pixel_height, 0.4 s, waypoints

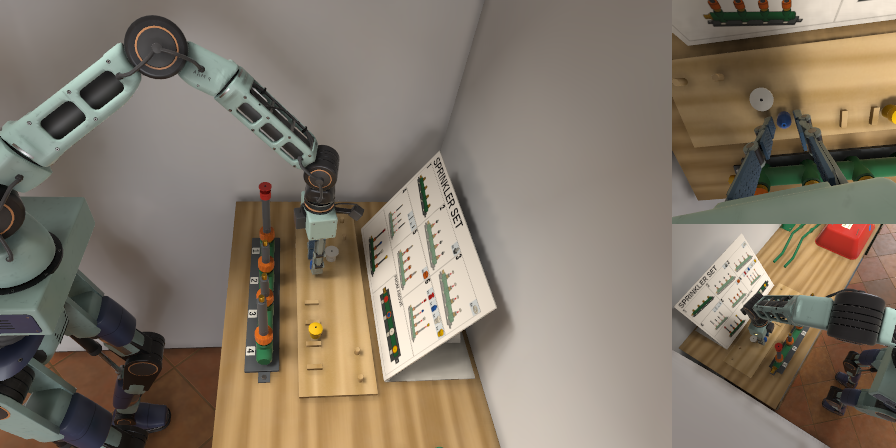R 17 872 715, 0 100 0, 23 0 -97, 35. Base. Camera 912, 6 72 69, 100 -8 0

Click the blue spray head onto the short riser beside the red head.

R314258039500500500465 B500500500
